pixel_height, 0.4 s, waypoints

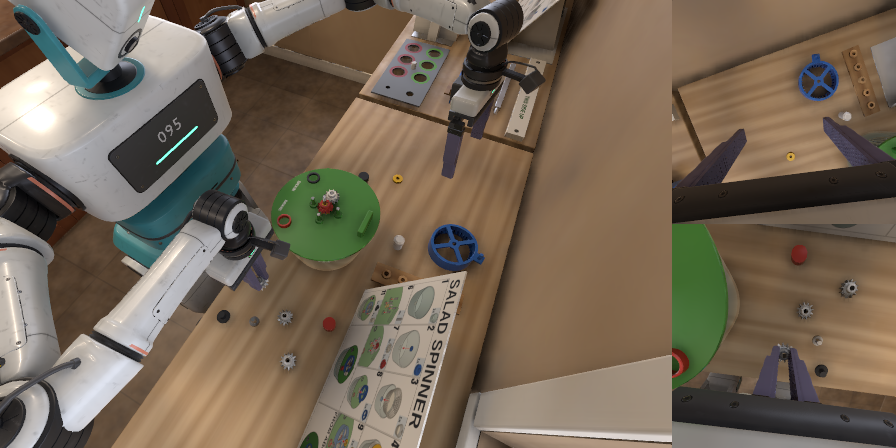R -172 666 259, 0 100 0, -45 0 -89, 16. L 269 543 503, 11 99 -8, -60 0 -80, 128. Base. Camera 745, -1 86 51, 100 1 0

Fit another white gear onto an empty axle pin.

R260244181500500500485 B500500500
